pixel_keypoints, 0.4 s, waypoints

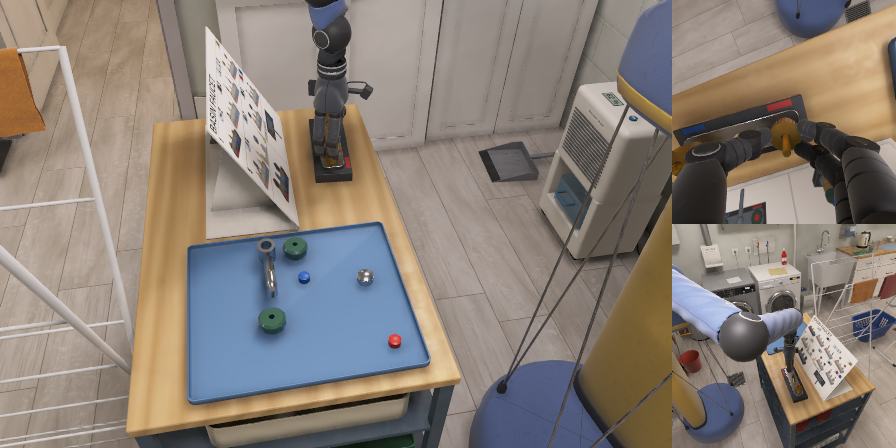R -9 -179 1296, 0 72 69, -24 67 -70, 29, tips 0 -27 176, 15 26 177, -15 24 177. Camera 837, 0 -73 -69

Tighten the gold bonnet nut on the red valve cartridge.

R496310498503377490489384507t500528488i500478492m500479492
